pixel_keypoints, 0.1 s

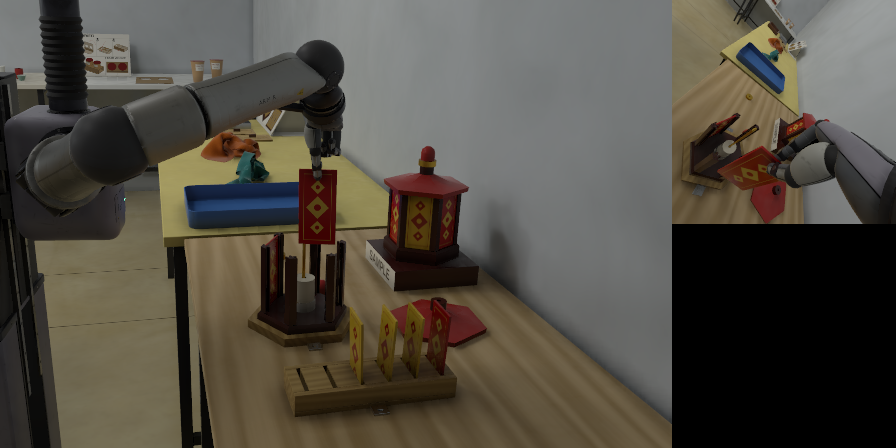R -27 -84 1058, -3 93 37, 14 -36 92, 0, tips 12 30 105, 14 43 105, 5 37 57, -8 35 50. Base. Camera 564, 4 -95 -31

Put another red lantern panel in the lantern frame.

R480308533479421530477415533t501505498i500498499m500500499r500500500 B500500500
